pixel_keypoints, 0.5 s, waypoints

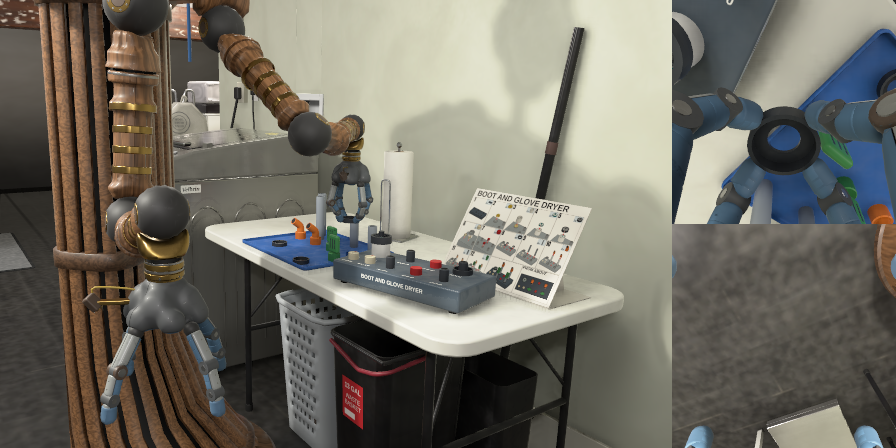R -268 258 974, -2 98 20, 58 -16 80, 195, tips 0 -110 179, 109 0 179, 0 109 179, -109 0 179. L 45 -25 1952, -2 98 20, -86 9 -51, 52, tips 0 36 178, 36 0 178, 0 -36 179, -36 0 178. Base. Camera 547, 2 -98 -20

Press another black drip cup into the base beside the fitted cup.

R331632500t500500500 L554437415545498417560496414t500493497i489500496m500511496r510500496 B500500500
